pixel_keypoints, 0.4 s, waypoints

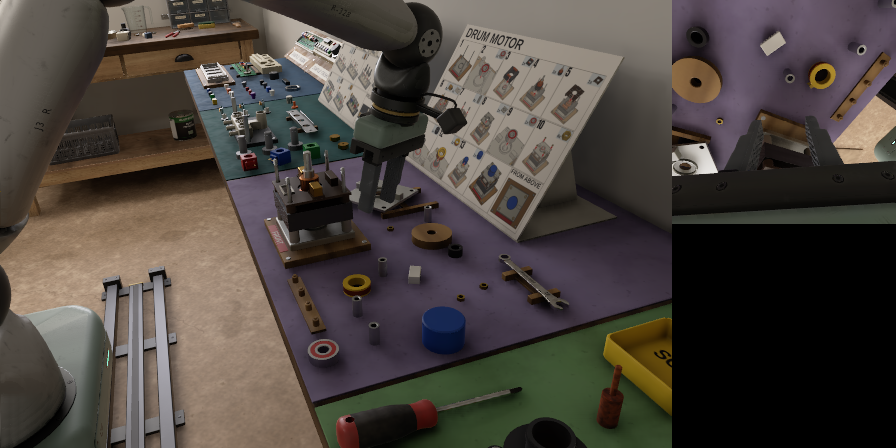R 59 -37 782, -15 87 48, -63 29 -72, 44. Camera 442, -7 -89 -46

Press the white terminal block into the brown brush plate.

R578363492565471497545493491
